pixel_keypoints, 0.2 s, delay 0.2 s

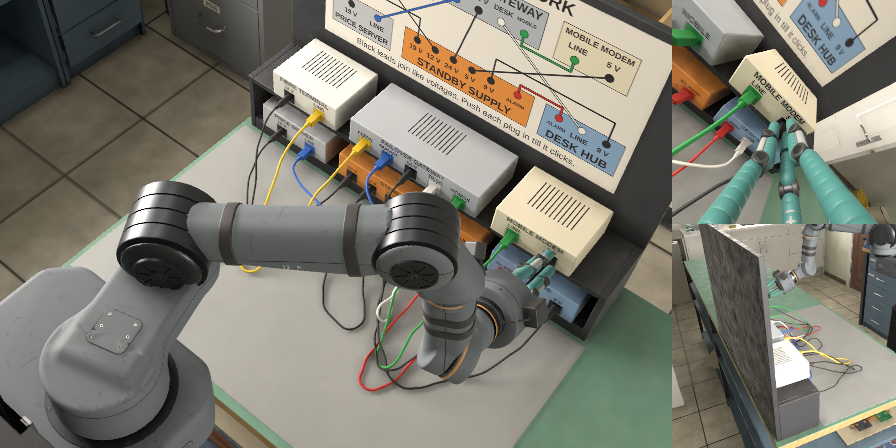R 324 63 1341, 59 -34 73, 26 -78 -58, 14. Base. Camera 1257, 4 -60 -80

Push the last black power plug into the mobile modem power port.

R671604500698575503710541497 B500500500
